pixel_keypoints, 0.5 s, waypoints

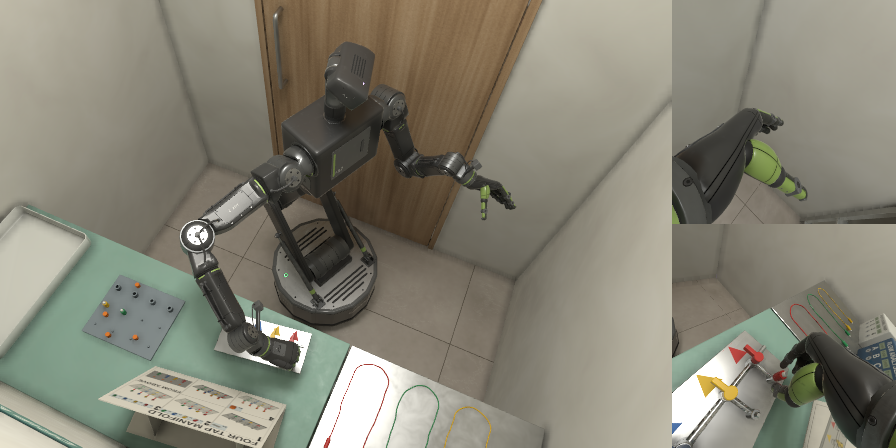R -147 397 1479, -3 50 87, 99 11 -3, 14, tips 15 26 124, 15 67 126, 7 43 74, -10 40 66, -22 39 59. L 533 -42 1619, 32 95 3, -89 31 -32, 96, tips 15 12 123, 21 -106 124, 4 -106 125, -13 -107 122, -28 -104 102. Base. Camera 1542, 3 -50 -86

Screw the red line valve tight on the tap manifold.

R448678500447695500453696500t500509500i501487500m500500500r500500500l500500500 L649428500646487500674471500
